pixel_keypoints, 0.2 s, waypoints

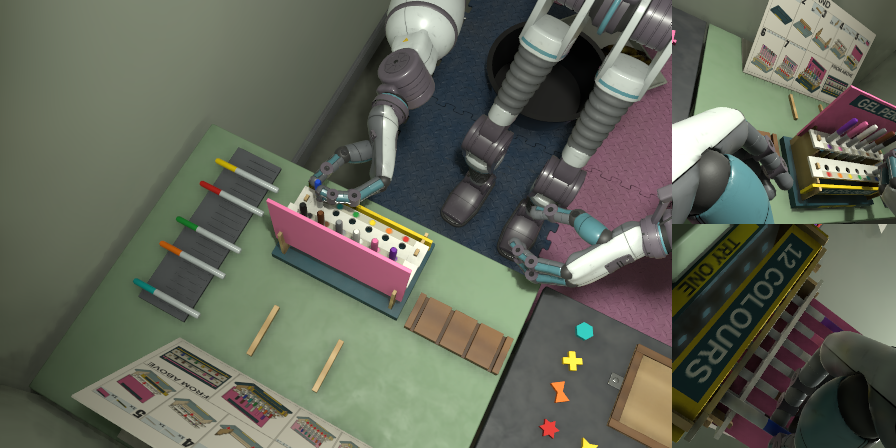R -21 -64 1094, -90 40 -19, 44 84 -31, 6, tips 22 44 153, 29 71 154, 6 71 154. L 318 12 1051, -65 -38 66, 51 -86 0, 40, tips 21 -28 153, 30 -88 155, 6 -88 154. Camera 1147, -1 -37 -93

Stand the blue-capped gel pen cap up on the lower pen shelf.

R547406510484440510489454512t502521493i500487495m500494497 L758555500702484500682534500t500501500i500500500m500500500
